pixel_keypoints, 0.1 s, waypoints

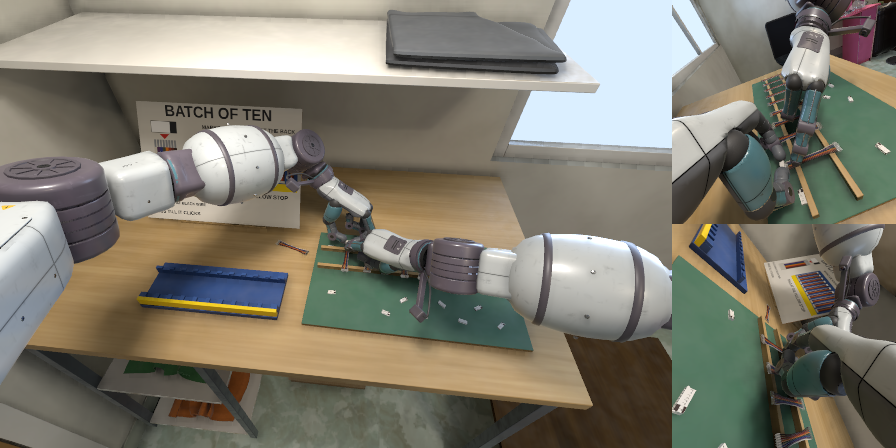R 103 86 772, 4 31 95, -79 -57 22, 0, tips 45 96 117, 40 136 149, 7 49 80. L 35 46 812, 1 86 51, -99 -6 11, 3, tips 23 -40 133, 27 -73 136, 9 -56 79. Base. Head 0 46. Camera 631, 0 -70 -71

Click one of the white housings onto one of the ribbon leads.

R544540519547562514540556515t500500500i505481505m500500500 L513462503509526503516527504t502493497i501506497m500500500 B500500500 E501500
